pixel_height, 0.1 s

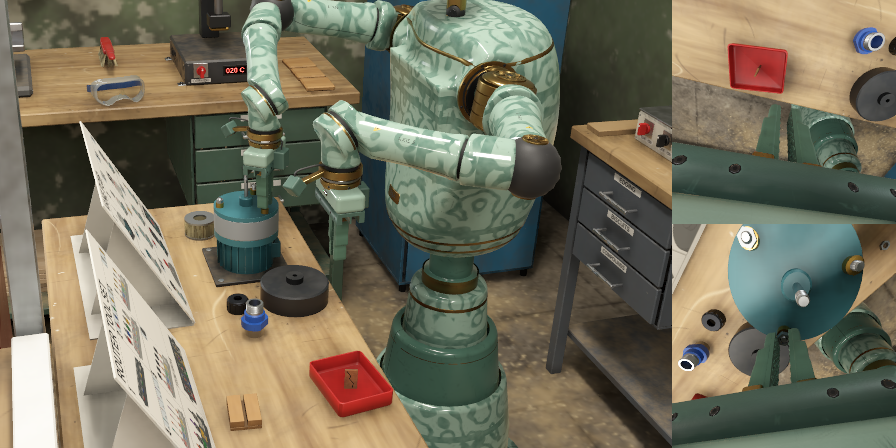R -112 811 1725, 0 100 0, 30 0 95, 12. L 30 738 1388, 0 100 0, -32 0 95, 10. Base. Camera 979, 2 45 90, 100 -4 0

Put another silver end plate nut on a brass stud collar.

R264200165500500500511 L336249241500500500501 B500500500
